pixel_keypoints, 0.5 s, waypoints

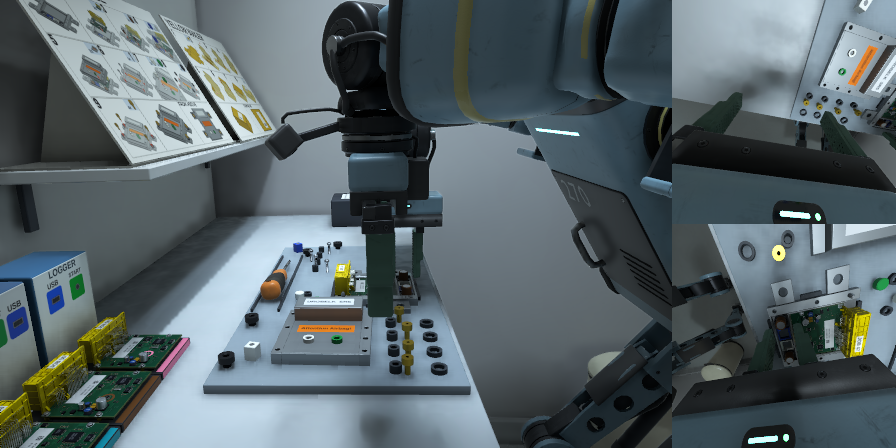R 108 71 752, 3 97 23, -100 2 6, 27. L 41 51 455, 4 97 23, 7 -23 97, 110. Base. Camera 308, -4 -97 -23

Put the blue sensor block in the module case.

R525417601540517604514520593 L540391501 B500500500
